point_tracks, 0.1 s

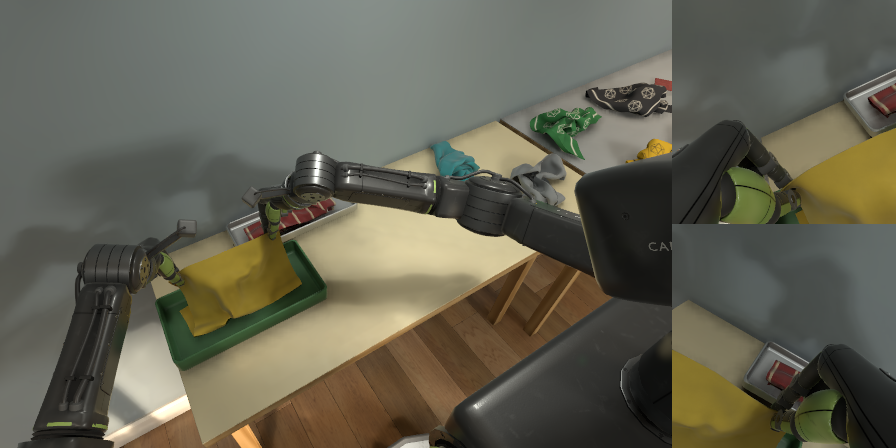R -137 16 820, -17 77 62, -55 -59 58, 0, tips 12 41 126, 17 52 126, 6 45 62, -10 43 56, -22 42 51. L -299 99 750, 21 56 80, 57 60 -57, 0, tips 15 -38 125, 17 -51 125, 6 -45 63, -10 -43 56, -22 -41 51. Base. Camera 1515, -2 -68 -74
0: (272.5, 182.2, 0.746)
1: (270.7, 233.7, 0.815)
2: (266.2, 227.8, 0.826)
3: (0.012, 0.041, 0.126)
4: (0.017, 0.052, 0.126)
5: (0.006, 0.045, 0.062)
6: (-0.010, 0.043, 0.056)
7: (-0.022, 0.042, 0.051)
10: (137.1, 242.0, 0.654)
11: (177.5, 279.3, 0.745)
12: (173.9, 272.2, 0.756)
13: (0.015, -0.038, 0.125)
14: (0.017, -0.051, 0.125)
15: (0.006, -0.045, 0.063)
16: (-0.010, -0.043, 0.056)
17: (-0.022, -0.041, 0.051)
base: (0.000, 0.000, 0.000)

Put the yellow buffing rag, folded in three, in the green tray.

0: (270.6, 183.2, 0.757)
1: (269.1, 233.3, 0.827)
2: (264.8, 227.3, 0.839)
3: (0.016, 0.055, 0.121)
4: (0.019, 0.039, 0.121)
5: (0.007, 0.045, 0.063)
6: (-0.011, 0.043, 0.056)
7: (-0.022, 0.041, 0.051)
10: (138.8, 241.3, 0.667)
11: (177.6, 278.3, 0.757)
12: (174.0, 271.1, 0.768)
13: (0.016, -0.051, 0.121)
14: (0.018, -0.039, 0.122)
17: (-0.021, -0.041, 0.052)
